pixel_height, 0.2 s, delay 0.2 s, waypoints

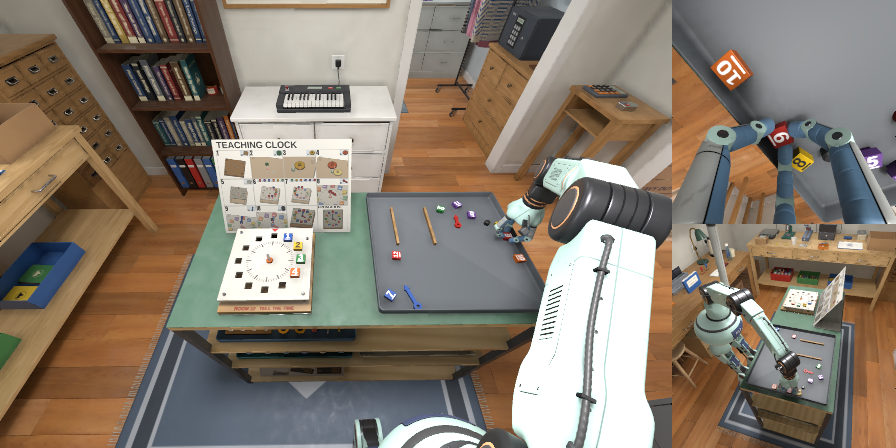R 556 675 520, 0 100 0, -51 0 86, 22, tips 0 -21 146, 12 7 144, -18 12 146. Base. Head 0 50. Camera 702, 0 77 64, 100 0 0

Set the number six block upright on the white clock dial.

R508231042500500500485t500505498i499500499m505493498 B500500500 E505501
